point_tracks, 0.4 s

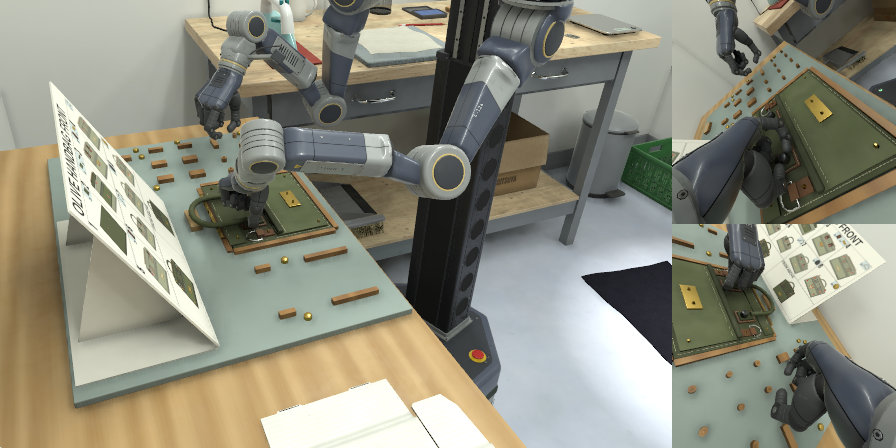R -241 -189 1306, -4 83 55, -51 46 -73, 11, tips 17 28 106, 18 66 108, 6 43 74, -10 40 66, -22 39 59. L -152 -6 1123, -4 83 55, 41 52 -75, 2, tips 7 -35 106, 29 -58 108, 7 -45 70, -10 -42 62, -22 -41 56. Base. Camera 640, 4 -84 -55
0: (219.5, 81.8, 1.240)
1: (227.9, 132.8, 1.317)
2: (218.7, 137.9, 1.295)
3: (0.017, 0.028, 0.106)
4: (0.018, 0.066, 0.108)
5: (0.006, 0.043, 0.074)
6: (-0.010, 0.040, 0.066)
7: (-0.022, 0.039, 0.059)
10: (250.6, 162.5, 1.056)
11: (254.9, 223.0, 1.115)
12: (251.3, 216.9, 1.131)
13: (0.007, -0.035, 0.106)
14: (0.029, -0.058, 0.108)
15: (0.007, -0.045, 0.070)
16: (-0.010, -0.042, 0.062)
17: (-0.022, -0.041, 0.056)
base: (0.000, 0.000, 0.000)

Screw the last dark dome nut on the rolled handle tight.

0: (219.5, 81.8, 1.240)
1: (227.9, 132.8, 1.318)
2: (218.6, 137.9, 1.295)
3: (0.017, 0.028, 0.107)
6: (-0.010, 0.040, 0.065)
7: (-0.022, 0.039, 0.060)
10: (250.4, 162.5, 1.056)
11: (255.4, 224.0, 1.112)
12: (250.5, 215.9, 1.134)
13: (0.019, -0.030, 0.106)
14: (0.017, -0.064, 0.108)
15: (0.007, -0.045, 0.069)
16: (-0.010, -0.042, 0.061)
17: (-0.022, -0.041, 0.055)
